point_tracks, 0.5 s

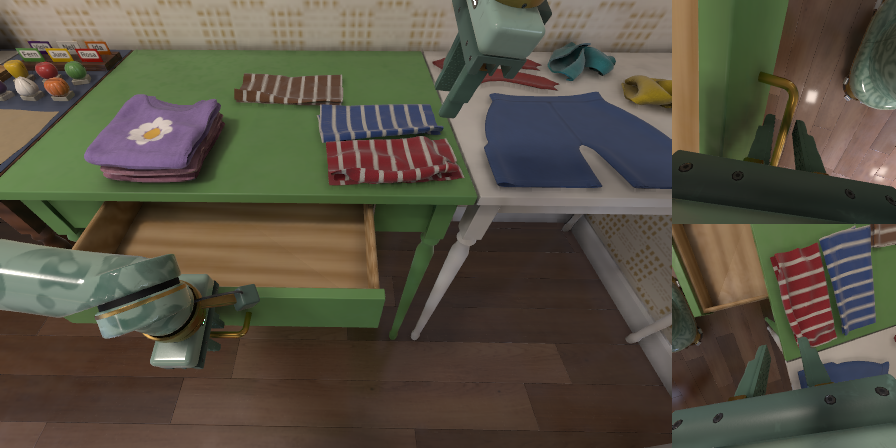R 138 -160 384, -12 40 91, 2 -91 41, 35. L -190 173 485, 0 50 86, 1 86 -50, 23. Base. Head 0 50. Camera 1198, 0 -64 -77
0: (507.7, -13.4, 0.275)
1: (450.3, 110.0, 0.373)
2: (444.6, 77.0, 0.395)
10: (179.2, 314.6, 0.381)
11: (210.1, 348.6, 0.474)
12: (215.3, 320.0, 0.496)
base: (0.000, 0.000, 0.000)
head: (0.001, 0.873)

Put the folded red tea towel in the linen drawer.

0: (509.0, 4.2, 0.295)
1: (454.2, 116.9, 0.393)
2: (448.6, 85.1, 0.415)
10: (155.9, 293.6, 0.330)
11: (195.3, 337.5, 0.422)
12: (202.3, 304.0, 0.445)
base: (0.000, 0.000, -0.001)
